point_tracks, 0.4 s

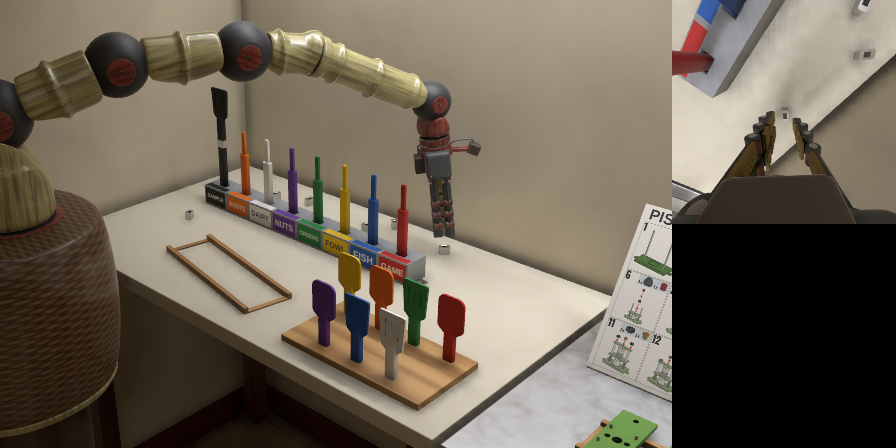R 231 0 1965, 13 90 41, 0 -41 91, 28. Base. Camera 889, 0 -91 -42
0: (436.9, 171.4, 1.916)
1: (443.0, 227.5, 1.943)
2: (440.7, 218.3, 1.986)
base: (0.000, 0.000, 0.000)

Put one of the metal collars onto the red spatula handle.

0: (436.0, 175.5, 1.919)
1: (442.4, 231.4, 1.946)
2: (440.1, 222.1, 1.990)
